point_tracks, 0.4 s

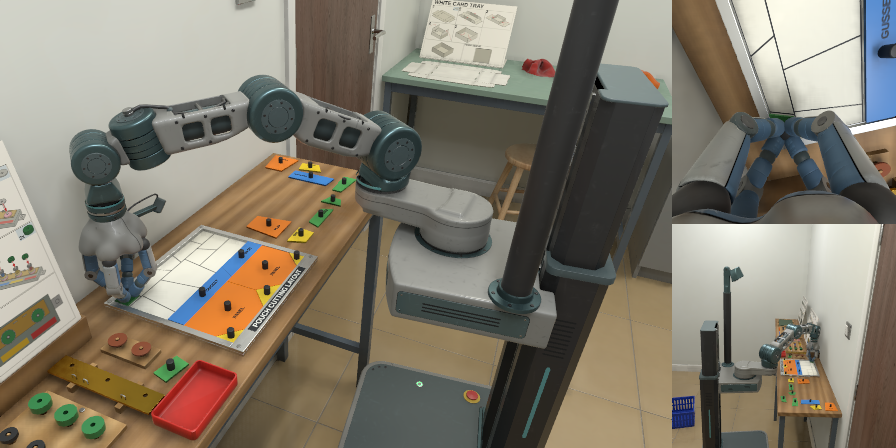R -382 118 936, -3 85 53, 13 53 -84, 7, tips 0 -11 157, 13 0 157, 0 14 157, -12 0 157. Base. Camera 634, 3 -85 -53
0: (111.6, 232.3, 0.873)
1: (126.1, 283.2, 0.947)
2: (123.0, 292.5, 0.925)
3: (0.000, -0.011, 0.157)
4: (0.013, 0.000, 0.157)
5: (0.000, 0.014, 0.157)
6: (-0.012, 0.000, 0.157)
base: (0.000, 0.000, 0.000)

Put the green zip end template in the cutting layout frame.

0: (111.2, 231.8, 0.873)
1: (126.1, 280.7, 0.952)
2: (121.6, 294.2, 0.919)
3: (0.000, -0.019, 0.157)
4: (0.020, 0.000, 0.157)
5: (0.000, 0.022, 0.157)
6: (-0.019, 0.000, 0.157)
